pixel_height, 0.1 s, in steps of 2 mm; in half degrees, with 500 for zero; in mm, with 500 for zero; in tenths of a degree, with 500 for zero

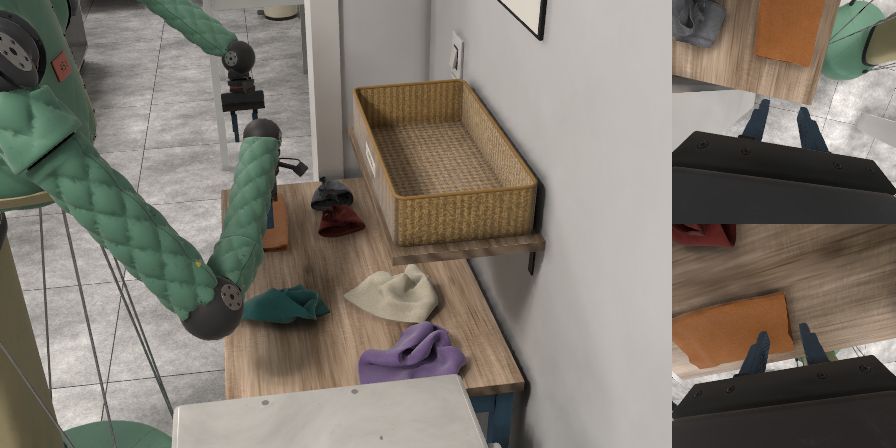R -191 1000 1688, -1 100 -1, 10 0 -99, 42. L -270 941 2015, 5 95 -31, -99 1 -14, 40. Base. Camera 1871, -2 52 86, 100 3 0

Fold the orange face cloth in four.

R268218434501500500500 L246136465
